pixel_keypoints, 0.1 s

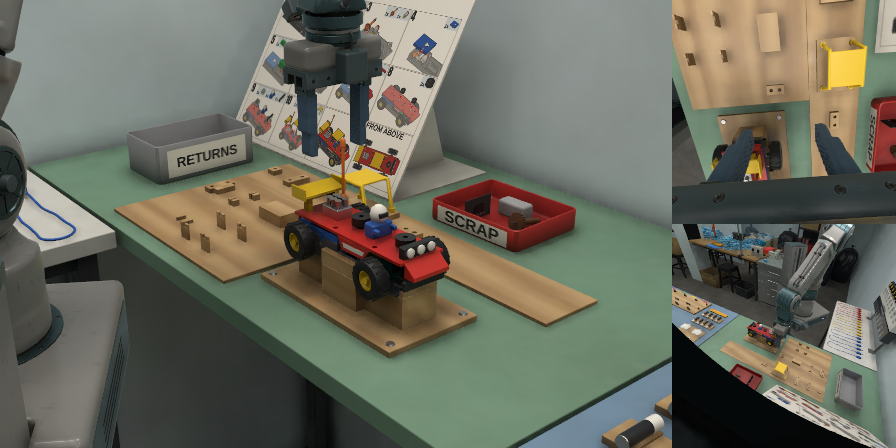R -2 -101 1116, 1 92 38, 79 -24 56, 62. Base. Camera 476, -1 -92 -39

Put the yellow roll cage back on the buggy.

R509232552484383551535363549 B500500500
